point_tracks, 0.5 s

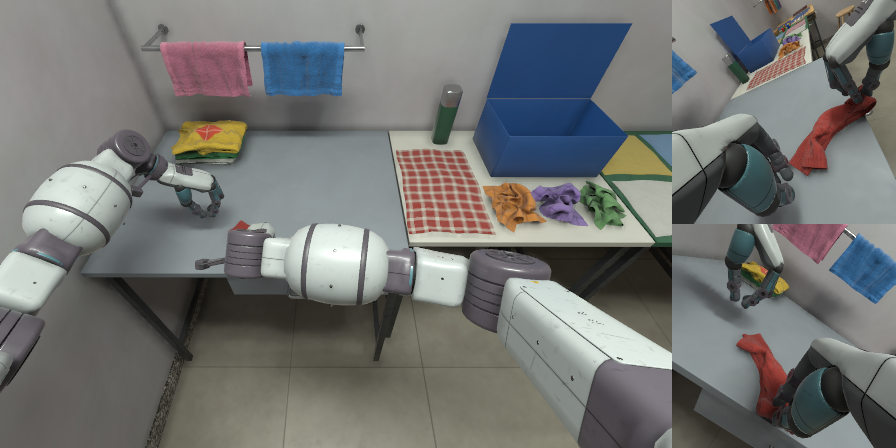R -185 97 853, 1 60 80, -2 -80 60, 0, tips 21 45 154, 30 64 155, 6 63 154. L -366 -36 924, -1 66 75, -91 31 -29, 4, tips 21 -46 153, 30 -70 154, 6 -70 154. Base. Head 0 49. Camera 1543, 0 -66 -75
0: (254.8, 233.4, 0.757)
1: (263.7, 263.3, 0.847)
2: (264.6, 256.7, 0.859)
3: (0.021, 0.045, 0.154)
4: (0.030, 0.064, 0.155)
5: (0.006, 0.063, 0.154)
10: (192.1, 177.7, 0.835)
11: (201.2, 211.6, 0.921)
12: (210.0, 209.0, 0.928)
13: (0.021, -0.046, 0.153)
14: (0.030, -0.070, 0.154)
15: (0.006, -0.070, 0.154)
base: (0.000, 0.000, 0.000)
head: (-0.001, 0.849)

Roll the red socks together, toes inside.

0: (257.6, 216.3, 0.793)
1: (263.9, 257.4, 0.851)
2: (264.9, 252.6, 0.867)
3: (0.023, 0.064, 0.148)
4: (0.029, 0.051, 0.150)
5: (0.006, 0.058, 0.152)
10: (192.0, 177.8, 0.835)
11: (201.1, 211.6, 0.921)
12: (209.9, 209.0, 0.928)
13: (0.022, -0.045, 0.153)
14: (0.030, -0.071, 0.154)
